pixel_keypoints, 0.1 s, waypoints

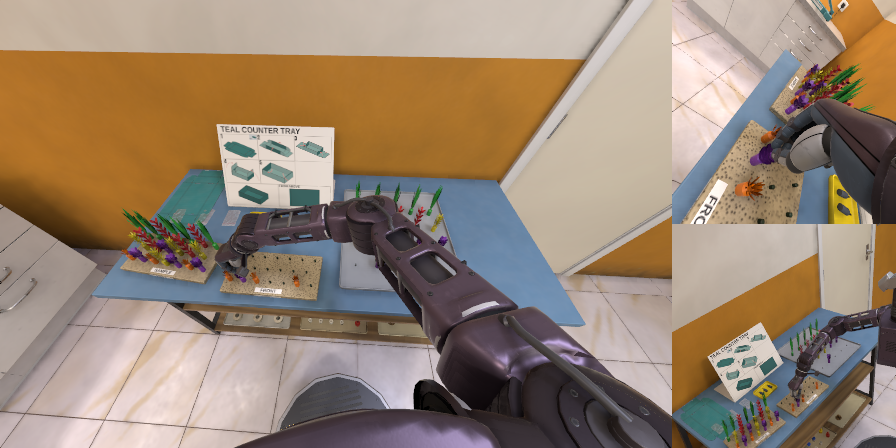R -277 126 625, 0 64 77, -99 -12 10, 0, tips 13 35 103, 19 43 104, 5 43 104, -8 34 51, -18 34 46. Base. Head -12 50. Camera 646, 0 -64 -77

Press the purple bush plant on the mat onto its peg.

R389520472413560474399557478t500486501i501515501m500515501r500499503l500499502 B500500500 E501500
